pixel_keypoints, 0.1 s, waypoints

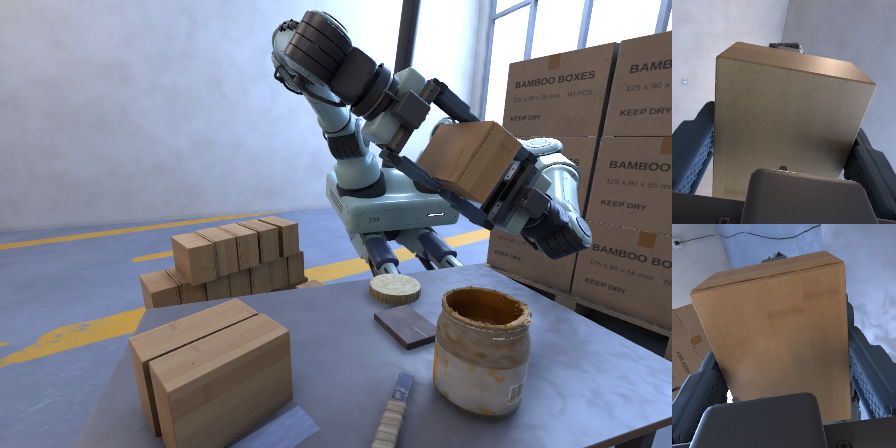R 161 -102 462, 82 47 33, -53 85 9, 89. L 192 -84 465, -82 -46 -34, 52 -85 -9, 94. Camera 292, -1 -97 -26

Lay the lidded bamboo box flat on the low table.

R536305483622335485584427483 L692478525664370525622470526
